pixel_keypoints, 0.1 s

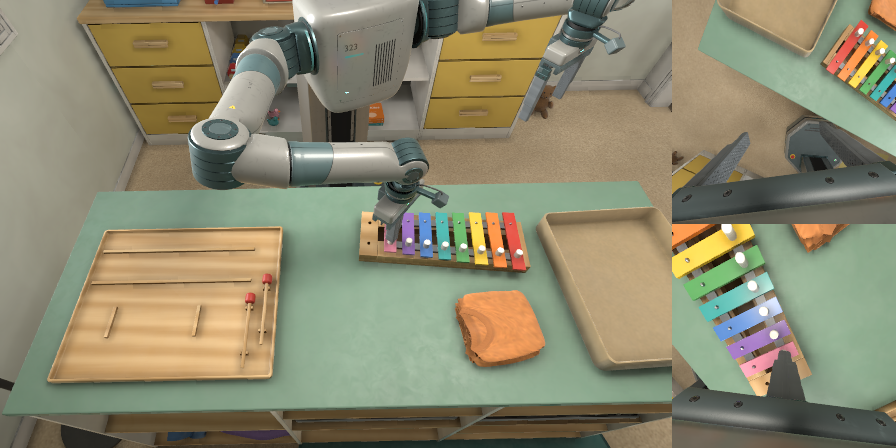R 137 29 950, 1 57 82, -62 64 -44, 0. L 516 -301 971, 1 58 82, -79 50 -34, 128. Base. Camera 1658, -1 -57 -82

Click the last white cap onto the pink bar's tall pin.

R560474503558512505551523502 L726254499685337499721302499 B500500500
